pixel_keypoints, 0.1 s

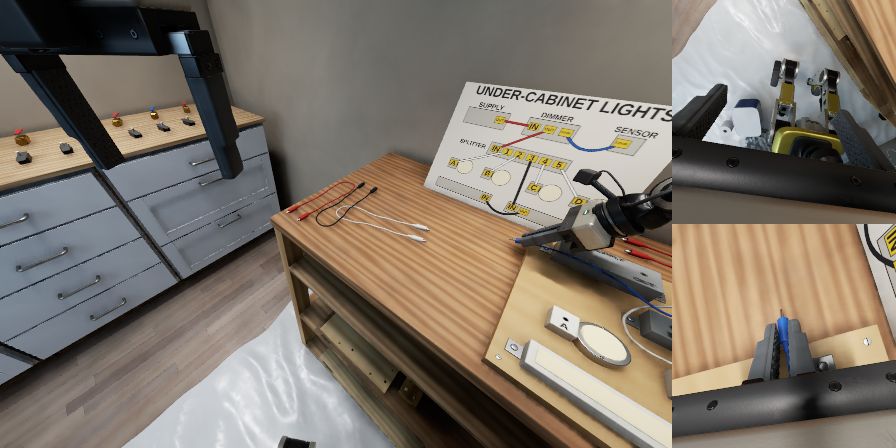R 431 35 501, -39 33 86, 74 -44 51, 11. L -149 -58 196, 0 75 66, 99 10 -11, 110. Base. Head 8 41. Camera 398, 0 -75 -66

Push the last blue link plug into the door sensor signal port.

R793459413707505431709499423 L215107501 B500500500
